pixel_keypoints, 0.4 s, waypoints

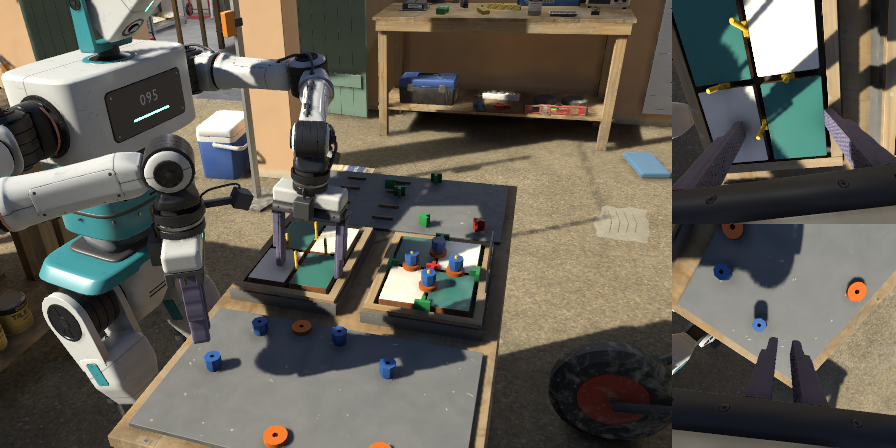R -197 151 849, 4 87 48, 19 47 -86, 18. L -51 78 1128, -3 86 50, 95 18 -25, 107. Camera 659, -4 -87 -48

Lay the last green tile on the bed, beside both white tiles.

L473461490503553491444535490
